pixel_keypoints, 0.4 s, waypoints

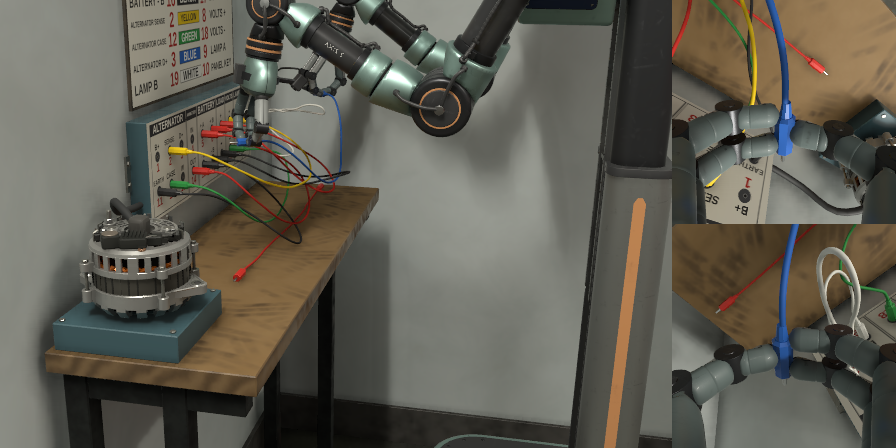R -38 -279 1795, -28 93 23, -67 -1 -74, 7, tips 0 -13 128, 12 11 130, -12 11 130. L -147 -131 1376, -19 94 27, 36 32 -88, 7, tips 0 12 128, 12 -11 130, -12 -11 130. Base. Camera 501, 1 -95 -30

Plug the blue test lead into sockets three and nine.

R449241471443325475440326475t500515490i500487493m500486492 L396273541387377546390373543t500486491i500513493m500513492
